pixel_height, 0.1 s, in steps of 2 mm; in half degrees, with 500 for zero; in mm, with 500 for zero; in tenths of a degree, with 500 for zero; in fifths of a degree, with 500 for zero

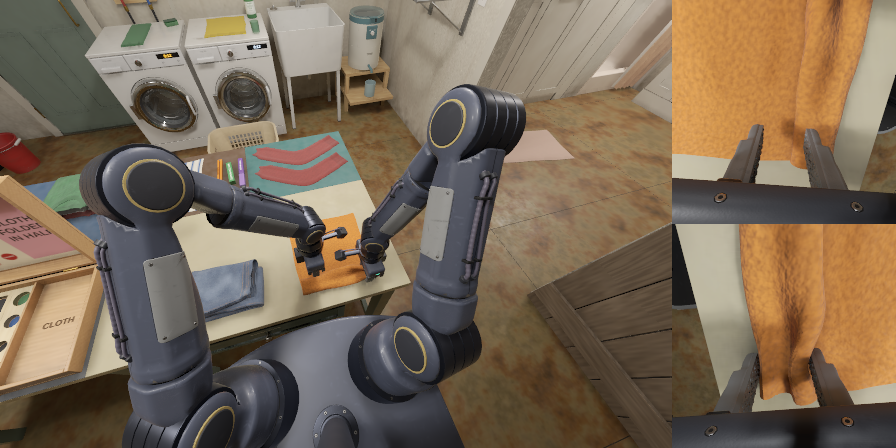R 96 719 308, 0 100 0, -28 0 96, 44. L -66 680 306, 0 100 0, 28 0 -96, 36. Base. Head -16 56. Camera 1556, 0 83 56, 100 0 0

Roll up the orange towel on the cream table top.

R365271419500500500497 L313266438 B500500500
